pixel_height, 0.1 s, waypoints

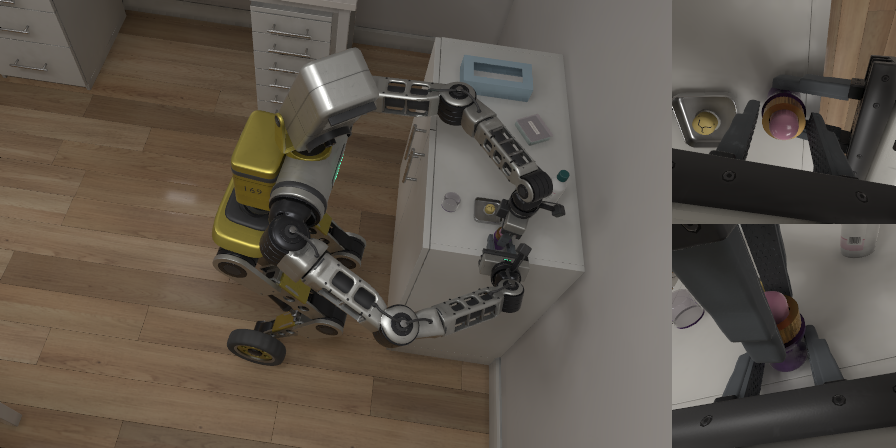R 508 1274 725, 16 39 91, 99 0 -17, 38. L 509 1233 727, 0 100 0, -36 1 -93, 47. Base. Camera 1289, 6 86 51, 100 -7 0

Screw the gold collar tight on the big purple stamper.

R499240016500499499463 L504232056500496500500 B500500500
